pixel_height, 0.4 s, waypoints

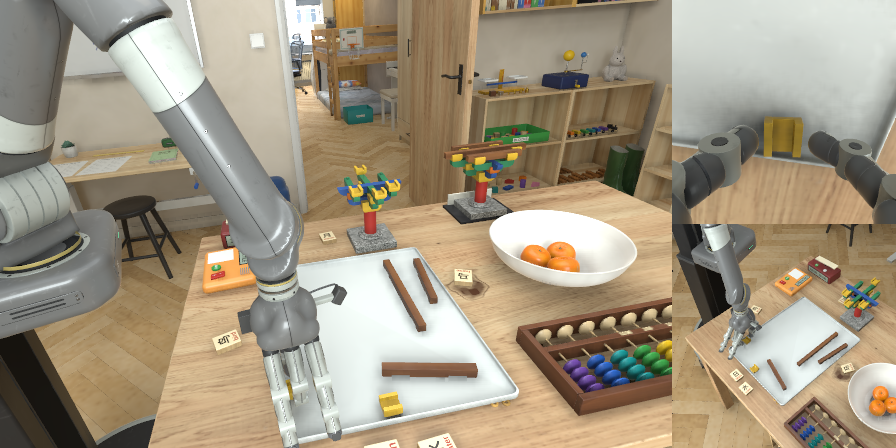R -105 514 462, 1 100 -4, 31 -4 -95, 37, tips 0 -32 176, 30 124 157, 0 29 178, -30 122 159. Base. Camera 552, -3 45 89, 100 7 0

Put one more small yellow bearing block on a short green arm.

R294381031500500500474t500510500i500500500m500491499r500502498 B500500501
